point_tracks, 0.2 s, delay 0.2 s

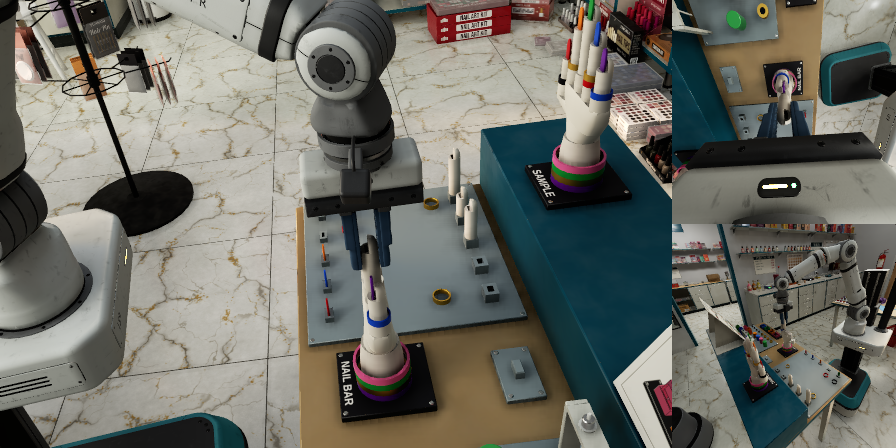R 35 31 666, 12 79 60, -99 13 2, 18. Camera 649, -12 -79 -60
0: (357.5, 154.6, 0.594)
1: (386.8, 250.7, 0.666)
2: (350.8, 255.4, 0.667)

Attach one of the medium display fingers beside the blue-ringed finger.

0: (359.7, 158.6, 0.596)
1: (386.2, 254.2, 0.668)
2: (355.3, 258.3, 0.669)
